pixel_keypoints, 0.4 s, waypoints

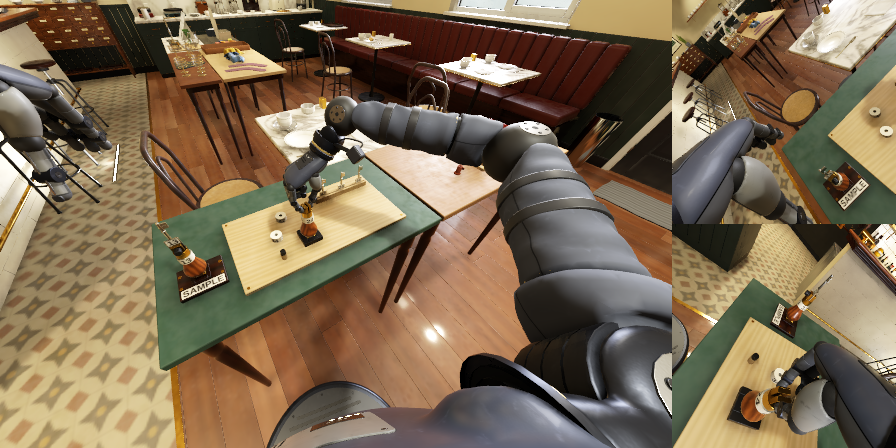R -75 -44 558, 1 67 74, -92 30 -26, 2, tips 9 34 123, 17 60 125, 6 44 69, -10 40 61, -21 39 55. L -332 -79 292, 0 67 74, 30 71 -64, 96, tips 15 12 123, 21 -106 124, 4 -106 125, -13 -107 122, -28 -104 102. Base. Camera 1337, 0 -67 -74

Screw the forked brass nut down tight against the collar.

R463409498471473491466470506t514540478i508460476m500500496r500500497l500501497 L142237502 B500500500
